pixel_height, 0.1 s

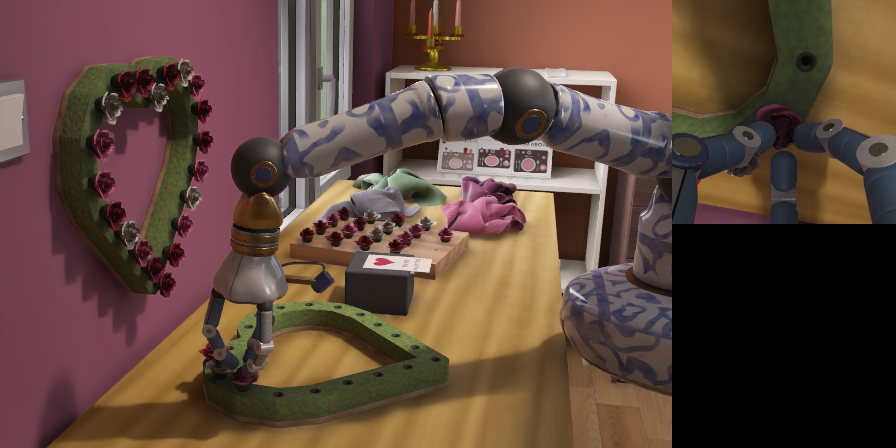R -112 451 973, -10 99 -1, -44 -5 -90, 13, tips 0 -15 146, 13 8 145, -11 6 145. Base. Camera 529, 0 27 96, 100 -1 0

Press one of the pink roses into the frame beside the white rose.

R243348091501501499516t500489500i510504501m489507501 B500500500
